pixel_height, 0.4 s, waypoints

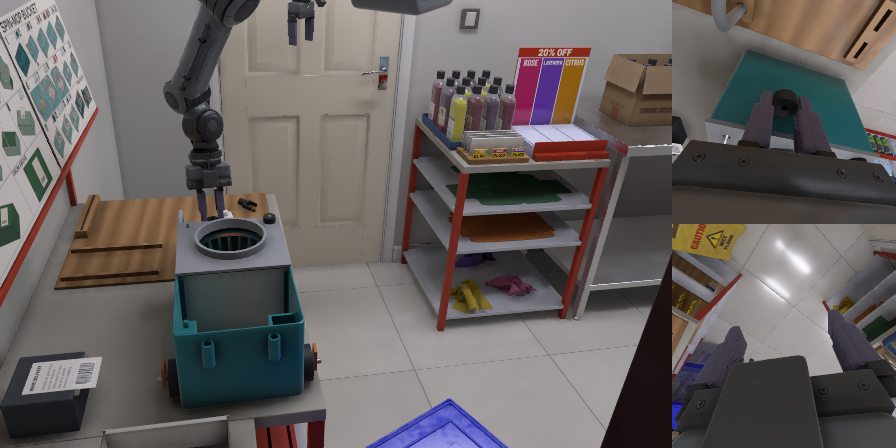R -104 407 2065, 0 100 0, 48 0 88, 94. L -255 630 1165, 9 97 -24, 94 0 33, 26. Base. Camera 795, 2 48 88, 100 -4 0

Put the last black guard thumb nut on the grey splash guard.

R300038389 L209203203499478499489 B500500500
